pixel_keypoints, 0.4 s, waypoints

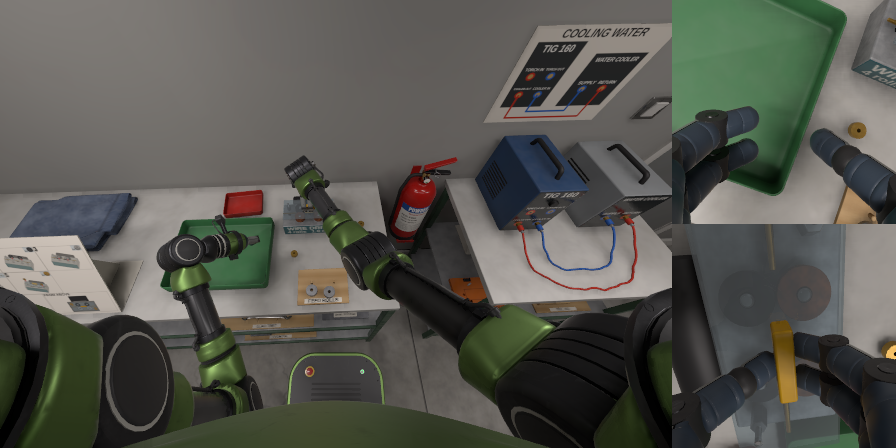R -106 -70 942, 0 61 79, 6 79 -61, 6, tips 0 -11 144, 12 11 146, -12 11 146. L -290 67 769, -8 11 99, 94 -32 11, 33, tips 0 26 145, 12 -24 146, -12 -24 146. Base. Head 0 57. Camera 1724, 0 -54 -84

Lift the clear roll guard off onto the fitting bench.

R470429454473463455473468462t500523488i500480490m500481490 L393529499t500500500i500500500m500500500 B500500500 E499499
